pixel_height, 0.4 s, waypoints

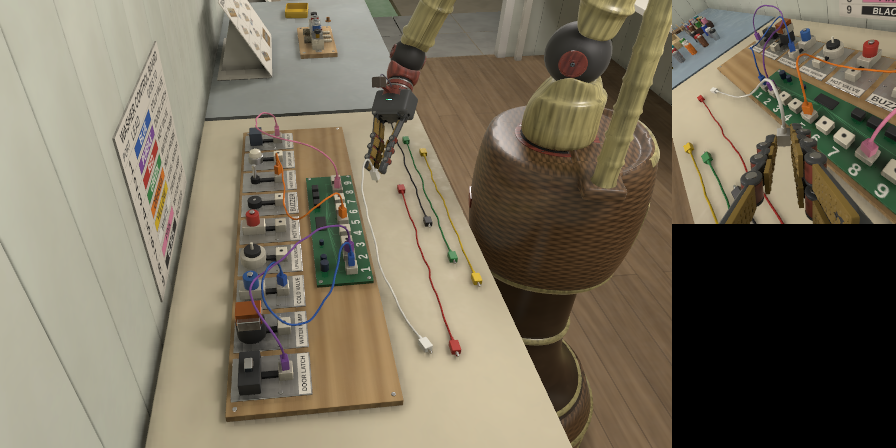R 86 678 1080, -28 61 -74, -81 27 53, 16. Base. Camera 807, -1 62 79, 100 1 0

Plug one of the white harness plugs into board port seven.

R364164124504548520484 B500500500
